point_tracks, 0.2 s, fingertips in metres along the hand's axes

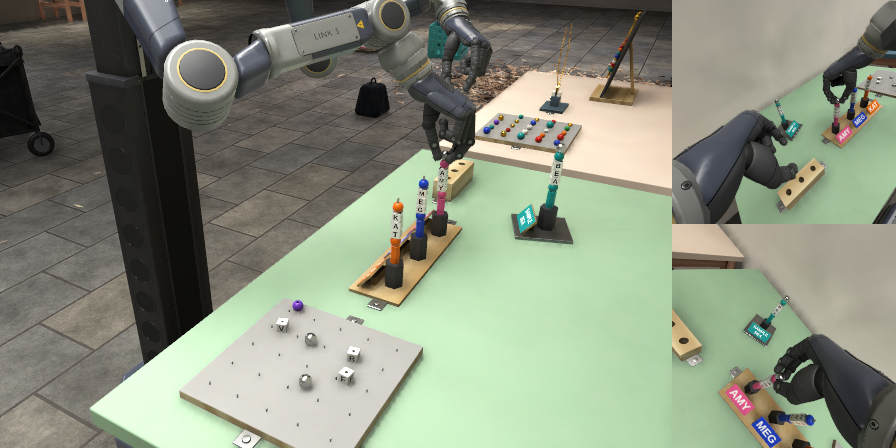R 183 -119 954, 0 88 47, 98 9 -16, 6, tips 14 35 125, 24 57 126, 6 55 126, -10 40 60, -21 40 55. L 241 -277 1131, -21 97 11, -63 -22 74, 18, tips 15 -23 124, 15 -71 126, 6 -43 74, -10 -40 66, -21 -39 59. Base. Camera 487, 0 -88 -47
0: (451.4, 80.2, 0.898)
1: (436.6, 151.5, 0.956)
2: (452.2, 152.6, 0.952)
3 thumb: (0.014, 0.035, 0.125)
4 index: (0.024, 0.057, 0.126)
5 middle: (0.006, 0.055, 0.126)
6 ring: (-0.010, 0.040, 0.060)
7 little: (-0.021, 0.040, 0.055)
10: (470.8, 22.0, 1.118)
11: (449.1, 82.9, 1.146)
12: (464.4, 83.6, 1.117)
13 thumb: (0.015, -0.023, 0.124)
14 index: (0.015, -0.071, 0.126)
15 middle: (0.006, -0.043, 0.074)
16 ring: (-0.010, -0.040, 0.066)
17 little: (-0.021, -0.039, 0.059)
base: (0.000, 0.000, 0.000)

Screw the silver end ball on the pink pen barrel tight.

0: (452.1, 80.4, 0.899)
1: (439.8, 151.1, 0.960)
2: (450.5, 153.7, 0.949)
3 thumb: (0.016, 0.044, 0.122)
4 index: (0.023, 0.052, 0.124)
5 middle: (0.006, 0.050, 0.123)
6 ring: (-0.010, 0.040, 0.058)
7 little: (-0.021, 0.040, 0.053)
10: (470.9, 22.1, 1.119)
11: (449.2, 82.9, 1.146)
12: (464.4, 83.6, 1.118)
14 index: (0.015, -0.070, 0.125)
17 little: (-0.021, -0.039, 0.060)
